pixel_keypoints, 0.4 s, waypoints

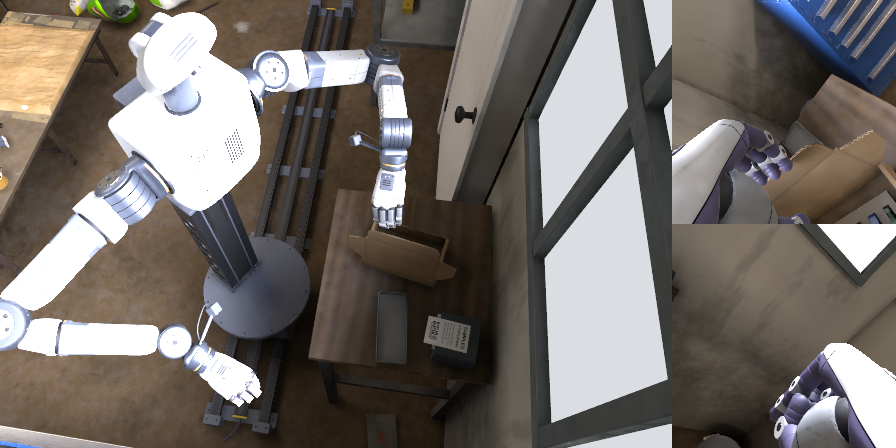R -185 374 1179, 36 60 72, 80 21 -57, 0, tips 21 44 80, 18 47 124, 6 43 74, -10 41 66, -22 39 60. L 132 -30 1324, 22 51 83, 34 -84 42, 42, tips 15 -18 125, 21 -75 125, 4 -74 125, -12 -75 121, -27 -77 109. Base. Camera 1435, -3 -47 -88

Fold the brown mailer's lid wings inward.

R393711500416739500422745500t501500500i500501500m500500500r500500501l500500500 L537467488547491487541518490t500498500i500500500r500500500l500500500 B500500500
